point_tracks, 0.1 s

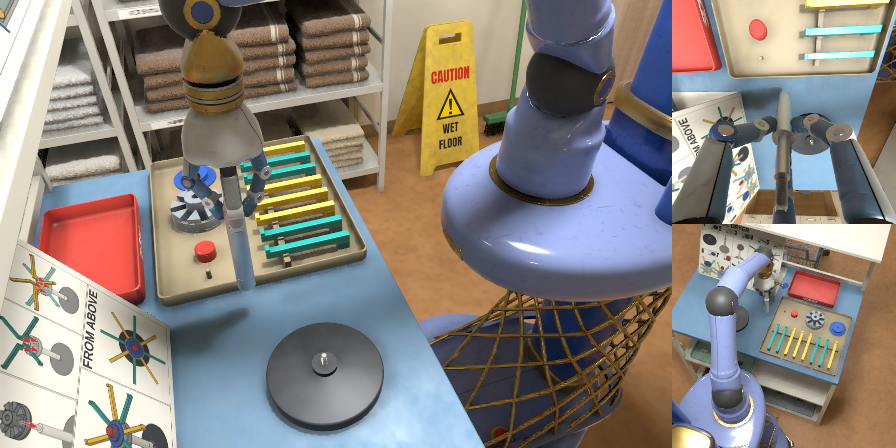R -125 -14 634, -1 76 65, 97 17 -19, 18, tips 0 -17 145, 14 9 145, -15 9 146. Base. Camera 585, -2 -75 -66
0: (219.5, 125.4, 0.556)
1: (218.6, 209.1, 0.637)
2: (247.4, 214.3, 0.630)
3: (0.000, -0.017, 0.145)
4: (0.014, 0.009, 0.145)
5: (-0.015, 0.009, 0.146)
base: (0.000, 0.000, 0.000)

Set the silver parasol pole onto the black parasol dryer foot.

0: (253.9, 138.2, 0.515)
1: (254.5, 228.8, 0.593)
2: (274.6, 228.7, 0.593)
3: (0.000, 0.005, 0.132)
4: (-0.013, -0.007, 0.125)
5: (0.013, -0.008, 0.125)
